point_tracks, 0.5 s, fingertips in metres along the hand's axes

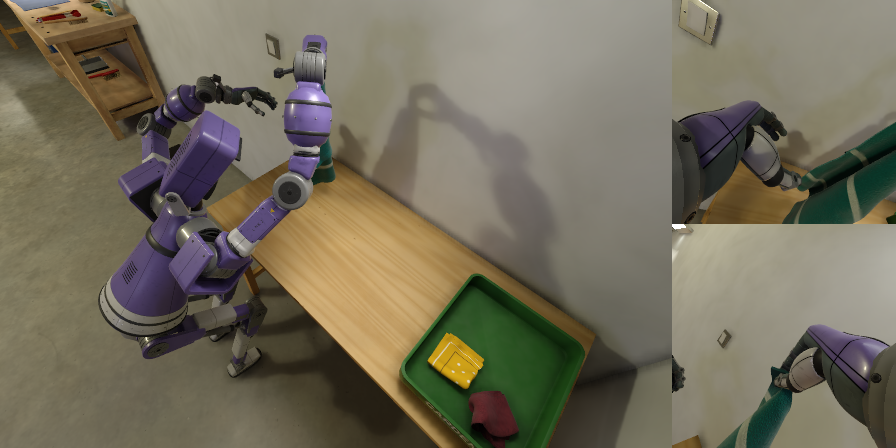R -69 -474 894, 0 -3 100, 6 -100 -3, 0, tips 16 39 125, 16 55 126, 4 50 126, -13 47 122. L -259 -442 1150, 79 60 10, -46 69 -56, 64, tips 15 -8 124, 21 -86 125, 4 -87 125, -13 -86 122. Base. Camera 1778, 3 -61 -79
0: (308.1, 40.1, 0.774)
1: (311.7, 66.7, 0.895)
2: (312.0, 59.8, 0.894)
3 thumb: (0.016, 0.039, 0.125)
4 index: (0.016, 0.055, 0.126)
5 middle: (0.004, 0.050, 0.126)
6 ring: (-0.013, 0.047, 0.122)
10: (241.1, 86.5, 1.139)
11: (260.4, 112.2, 1.127)
12: (273.3, 101.8, 1.173)
13 thumb: (0.015, -0.008, 0.124)
14 index: (0.021, -0.086, 0.125)
15 middle: (0.004, -0.087, 0.125)
16 ring: (-0.013, -0.086, 0.122)
base: (0.000, 0.000, 0.000)

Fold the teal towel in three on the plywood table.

0: (307.8, 40.0, 0.774)
1: (311.5, 66.6, 0.894)
2: (311.8, 59.7, 0.894)
3 thumb: (0.018, 0.068, 0.112)
4 index: (0.019, 0.036, 0.119)
5 middle: (0.005, 0.039, 0.121)
6 ring: (-0.013, 0.046, 0.121)
10: (241.1, 86.5, 1.138)
11: (260.4, 112.2, 1.126)
12: (273.3, 101.7, 1.173)
13 thumb: (0.015, -0.007, 0.124)
base: (-0.015, -0.057, 0.008)
